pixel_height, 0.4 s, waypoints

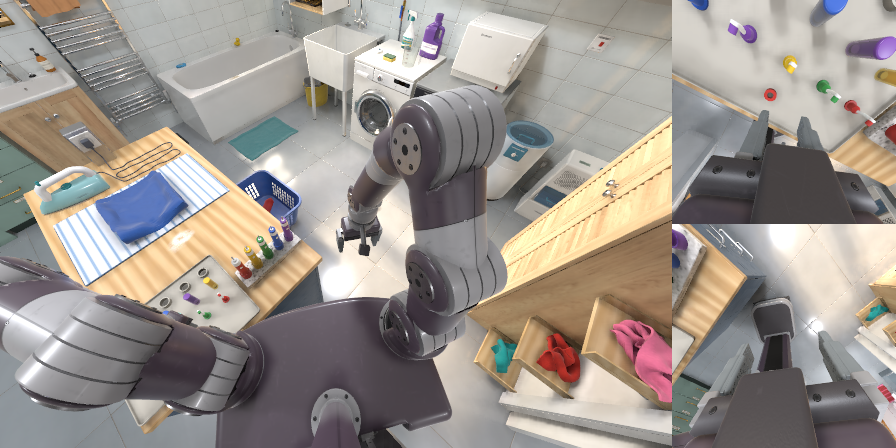R 65 619 329, 0 100 0, 98 0 21, 94. L -451 787 95, 1 100 0, 34 -1 94, 43. Base. Camera 890, 0 84 54, 100 0 0

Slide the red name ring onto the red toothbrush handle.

R356243271 L183345094500500501500 B500500500
